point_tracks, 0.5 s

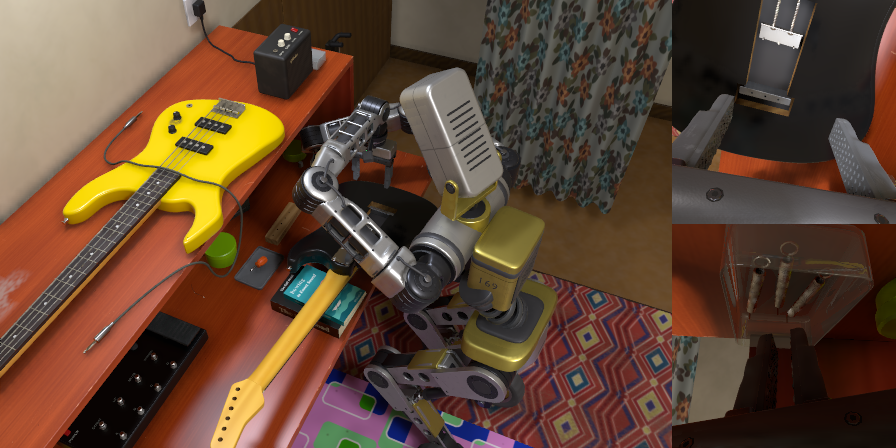R -23 -234 2021, 21 2 98, -98 4 21, 12. L 94 -119 1704, 1 73 68, -91 -28 31, 76. Base. Camera 1368, -3 -68 -73
0: (318.4, 141.8, 1.904)
1: (332.5, 147.1, 2.018)
2: (322.4, 147.8, 2.024)
10: (372.2, 139.9, 1.622)
11: (353.9, 172.9, 1.719)
12: (388.0, 182.3, 1.689)
base: (0.000, 0.000, 0.000)

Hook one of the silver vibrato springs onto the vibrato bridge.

0: (318.9, 149.1, 1.924)
1: (332.8, 153.9, 2.038)
2: (322.8, 154.6, 2.045)
